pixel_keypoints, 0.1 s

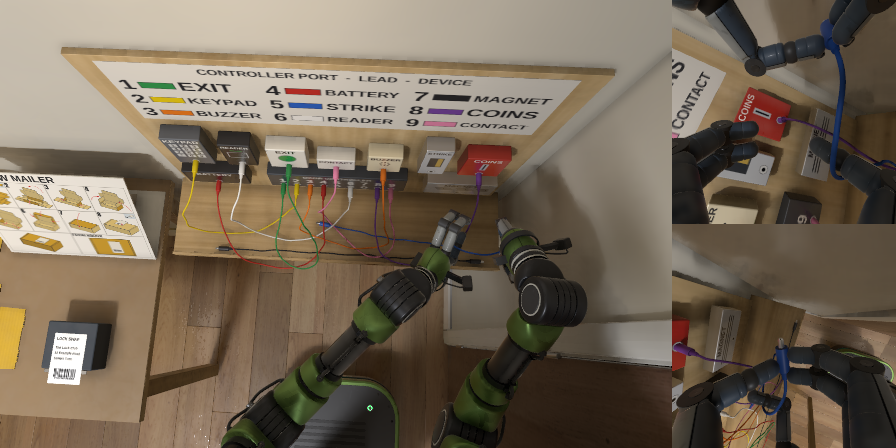R 338 51 983, 14 0 99, 32 95 -4, 6, tips 0 -13 129, 12 12 131, -12 9 131. L 256 0 997, 59 -74 31, 23 52 82, 48, tips 0 33 130, 12 -32 131, -12 -32 131. Base. Camera 1268, -2 -22 -98

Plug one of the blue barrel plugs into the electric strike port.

R679537533656531530659545530t500502499i500499499m500498499 L592567475620505482623479471t500500500i500500500m500500500 B500500500
